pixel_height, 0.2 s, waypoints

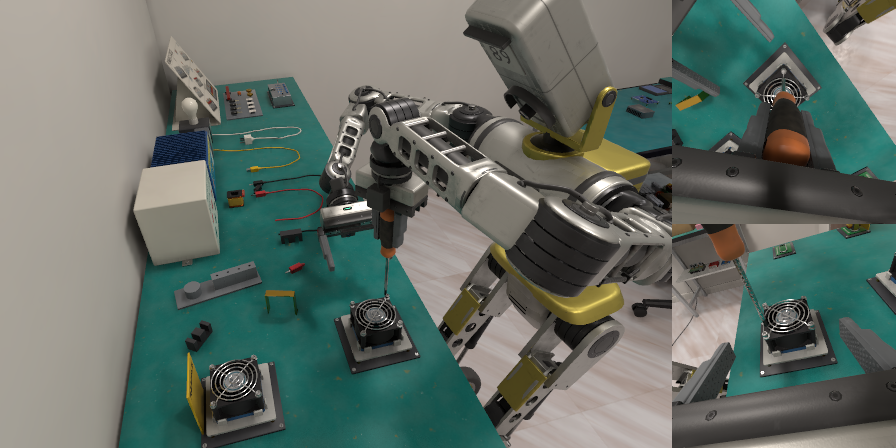R 30 569 654, 23 38 -90, -97 0 -25, 110. L 76 462 591, 0 100 -1, 76 0 -65, 29. Base. Camera 694, -2 59 81, 100 3 0

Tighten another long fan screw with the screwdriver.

R359257125 L390232231501461500471 B500500500
